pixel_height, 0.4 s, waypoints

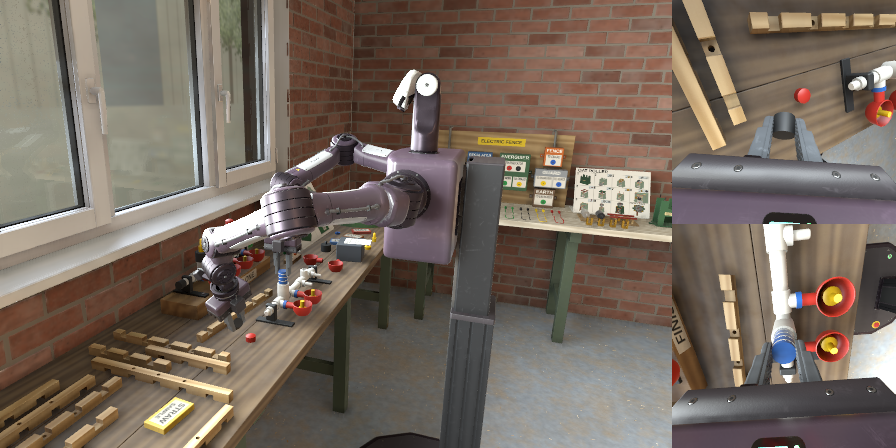R -160 553 1419, 0 100 0, 95 0 -31, 27. L -255 594 1140, 8 91 42, 59 -38 71, 25. Base. Camera 692, 1 27 96, 100 -2 0

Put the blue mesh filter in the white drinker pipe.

R282277116500500500473 L235321098500500500475 B500500500
